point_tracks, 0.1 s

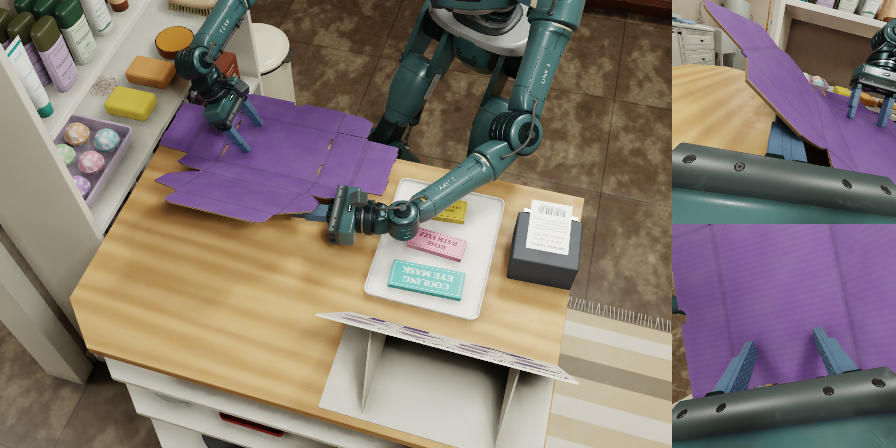R -188 -198 1634, 48 62 62, -29 78 -56, 70. L -76 -26 1453, -98 -9 18, 18 -80 57, 0. Base. Camera 2051, -4 -58 -82
0: (218.1, 93.6, 1.560)
1: (256.9, 119.0, 1.659)
2: (242.4, 148.0, 1.609)
10: (356.6, 215.5, 1.431)
11: (297.5, 205.9, 1.459)
12: (295.3, 214.0, 1.447)
base: (0.000, 0.000, 0.000)

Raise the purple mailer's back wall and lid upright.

0: (219.1, 97.0, 1.568)
1: (257.5, 121.4, 1.668)
2: (243.3, 150.8, 1.618)
10: (355.8, 215.5, 1.431)
11: (296.7, 205.9, 1.458)
12: (294.5, 214.0, 1.447)
